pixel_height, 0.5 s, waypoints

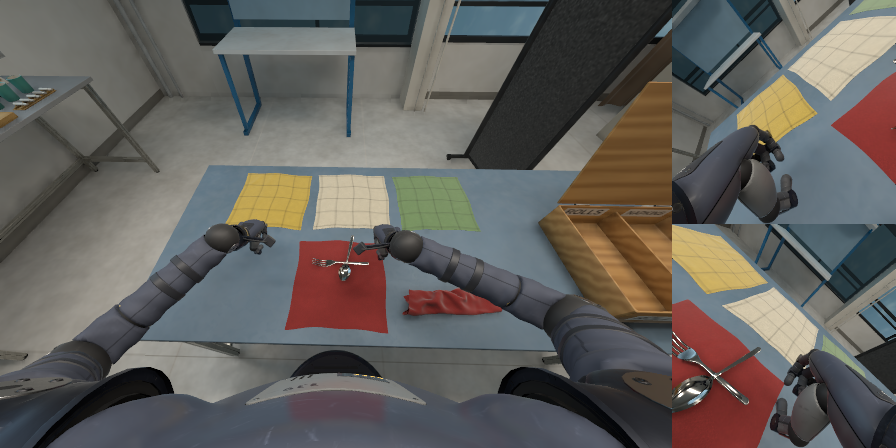R 134 632 355, 0 100 0, -9 0 100, 10, tips 18 29 106, 18 65 108, 6 44 74, -10 40 66, -21 39 60. L -242 641 380, 0 100 0, -8 0 -100, 10, tips 17 -29 106, 18 -65 108, 6 -44 74, -10 -40 66, -22 -39 60. Base. Head 0 54. Camera 715, 0 81 58, 100 0 0

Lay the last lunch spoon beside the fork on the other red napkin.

R367249078500434500500t500501500i500499500m500500500r500500500l500500500 L262243074500500500499t500500500i500500500m500500500r500500500l500500500 B500500500 E500500
